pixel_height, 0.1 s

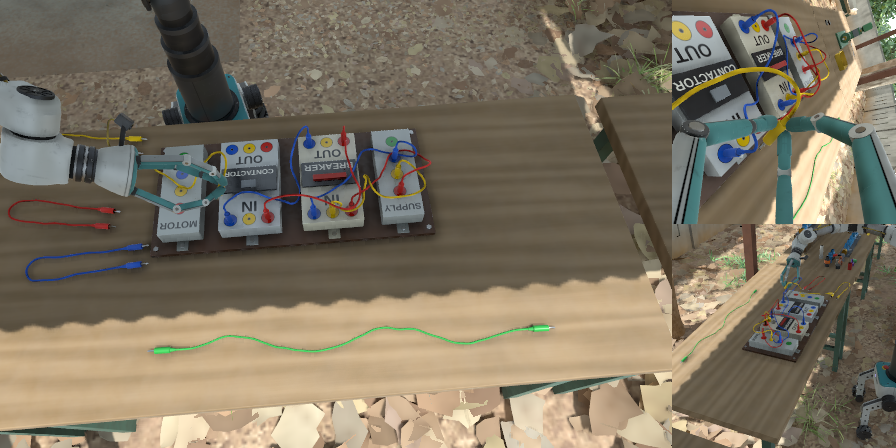R -224 718 433, 87 49 10, 37 -49 -79, 7, tips 0 -14 199, 7 4 198, -6 4 197. Base. Camera 876, -2 90 44, 100 2 0

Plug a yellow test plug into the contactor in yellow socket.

R244197126537518491493t500518493i493487496m503488496 B500500500
